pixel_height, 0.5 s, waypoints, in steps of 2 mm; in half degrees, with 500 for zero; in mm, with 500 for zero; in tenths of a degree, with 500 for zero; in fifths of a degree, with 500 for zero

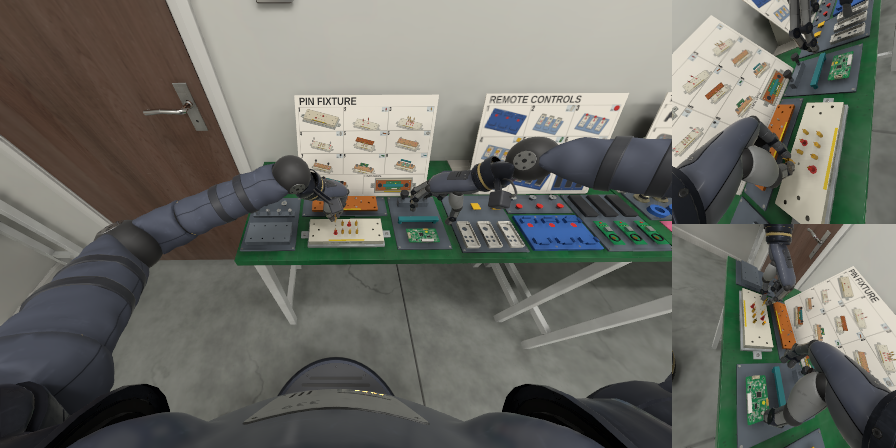R 242 431 373, 0 100 0, -83 0 56, 74, tips 15 2 125, 23 91 125, 7 91 125, -10 40 66, -22 39 59. L -2 476 402, 0 100 0, -70 0 -72, 0, tips 15 -36 124, 16 -54 126, 7 -45 62, -10 -42 56, -22 -42 51. Base. Head 0 52. Camera 1347, 0 79 62, 100 0 0

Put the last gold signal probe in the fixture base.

R430212458500500500499t500500499i499500500m500500500r500500500l500500500 L334216431500500500501t501491498i501510496m500500500r500500501l500500501 B500500500 E499500
